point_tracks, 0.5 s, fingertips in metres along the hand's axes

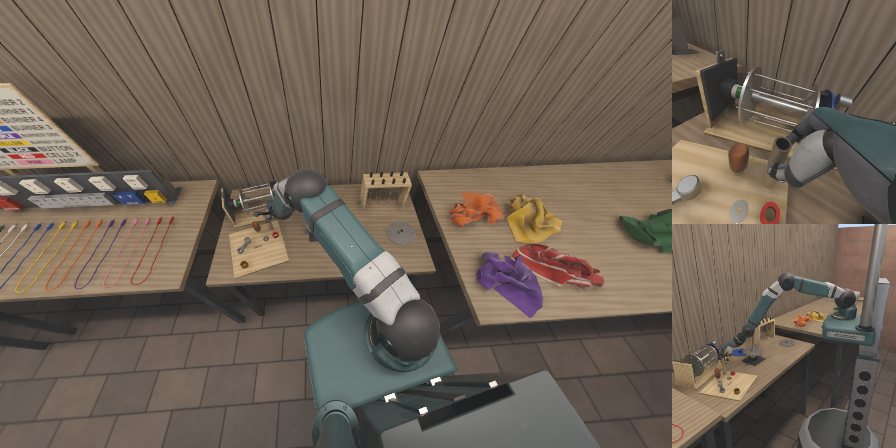R -316 -30 1036, -43 57 70, -13 -81 57, 9, tips 15 29 124, 16 63 125, 6 44 69. Camera 926, 0 -58 -82
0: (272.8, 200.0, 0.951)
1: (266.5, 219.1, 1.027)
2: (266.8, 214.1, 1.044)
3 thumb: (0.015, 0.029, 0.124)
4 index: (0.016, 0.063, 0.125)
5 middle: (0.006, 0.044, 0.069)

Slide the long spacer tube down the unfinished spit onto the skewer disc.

0: (272.7, 199.7, 0.951)
1: (266.5, 218.0, 1.030)
2: (266.7, 214.6, 1.041)
3 thumb: (0.015, 0.036, 0.122)
4 index: (0.017, 0.057, 0.123)
5 middle: (0.006, 0.044, 0.064)
